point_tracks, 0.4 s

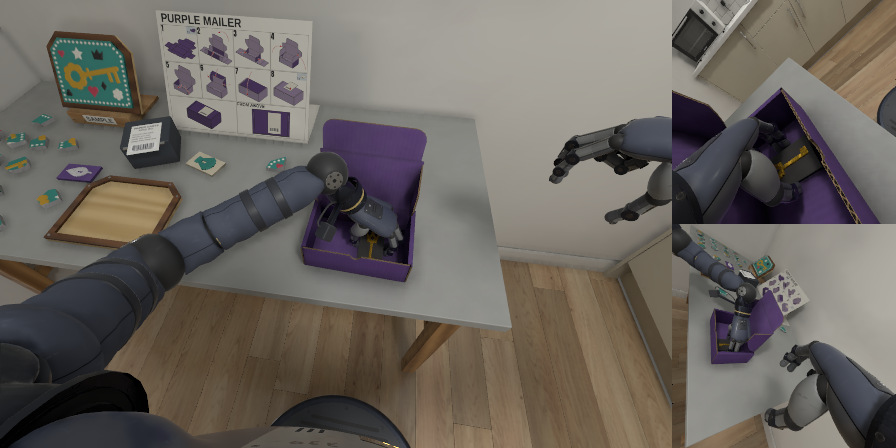R 330 -40 407, -11 47 88, -63 -72 31, 65, tips 15 7 124, 23 86 125, 6 87 125, -10 41 66, -21 39 60. L 81 48 683, -2 54 84, -98 -17 9, 52, tips 15 -10 124, 24 -77 126, 6 -77 125, -10 -42 58, -22 -41 53. Base. Camera 602, 0 -58 -81
0: (688.6, 123.3, 0.302)
1: (616.8, 215.1, 0.394)
2: (560.0, 170.5, 0.420)
3: (0.015, 0.007, 0.124)
4: (0.023, 0.086, 0.125)
5: (0.006, 0.087, 0.125)
6: (-0.010, 0.041, 0.066)
7: (-0.021, 0.039, 0.060)
10: (379.5, 214.0, 0.582)
11: (355.7, 242.1, 0.687)
12: (388.5, 247.9, 0.680)
13: (0.015, -0.010, 0.124)
14: (0.024, -0.077, 0.126)
15: (0.006, -0.077, 0.125)
16: (-0.010, -0.042, 0.058)
17: (-0.022, -0.041, 0.053)
base: (0.000, 0.000, 0.000)

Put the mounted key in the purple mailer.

0: (688.3, 123.3, 0.302)
1: (616.6, 215.0, 0.395)
2: (559.9, 170.5, 0.421)
4: (0.023, 0.087, 0.125)
6: (-0.010, 0.040, 0.067)
10: (379.5, 214.1, 0.583)
11: (352.7, 241.5, 0.688)
12: (391.6, 248.7, 0.679)
13: (0.015, -0.005, 0.124)
14: (0.024, -0.087, 0.126)
15: (0.006, -0.086, 0.125)
16: (-0.010, -0.042, 0.060)
17: (-0.022, -0.041, 0.055)
